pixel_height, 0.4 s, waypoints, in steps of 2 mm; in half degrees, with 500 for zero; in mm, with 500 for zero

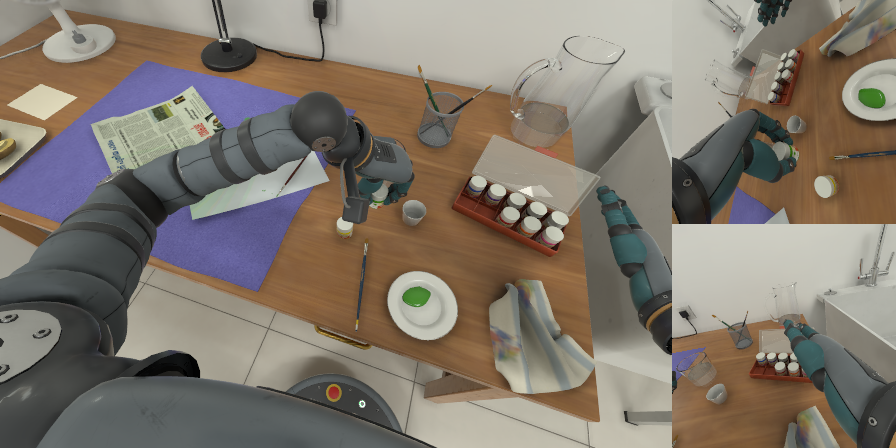R 322 390 212, -50 65 58, 66 -15 74, 30, tips 56 104 74, 27 143 97, 4 153 102, -17 144 98, -40 123 85. L 73 421 316, -7 98 18, -97 -2 -24, 19, tips 16 -29 124, 24 -61 126, 6 -66 128, -10 -43 56, -22 -42 51. Camera 1280, 0 85 53, 100 0 0

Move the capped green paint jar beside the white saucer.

R579254440500517513499t500500500i500500500m500499500r500500500l500500500 L411204426500497499485t501486497i498507498m500510496r500501501l501500500
